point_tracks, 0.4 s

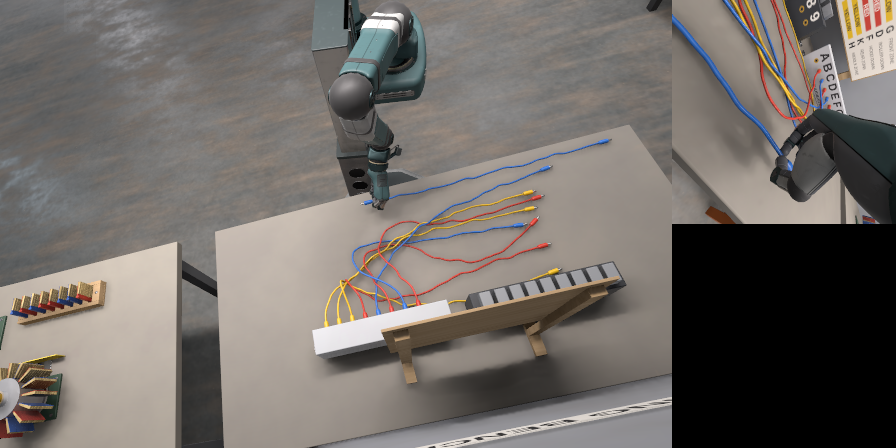R 128 -72 1302, -24 46 86, 23 88 -41, 0, tips 18 36 107, 19 53 107, 6 45 62. Base. Camera 2004, -18 -42 -89
0: (384.9, 182.7, 1.200)
1: (371.7, 199.4, 1.306)
2: (373.3, 204.5, 1.298)
3: (0.018, 0.036, 0.107)
4: (0.019, 0.053, 0.107)
5: (0.006, 0.045, 0.062)
base: (0.000, 0.000, 0.000)

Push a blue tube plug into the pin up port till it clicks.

0: (393.4, 185.3, 1.152)
1: (375.7, 203.0, 1.254)
2: (378.7, 208.0, 1.248)
3: (0.019, 0.043, 0.103)
4: (0.020, 0.047, 0.105)
5: (0.006, 0.045, 0.063)
base: (0.000, 0.000, 0.001)
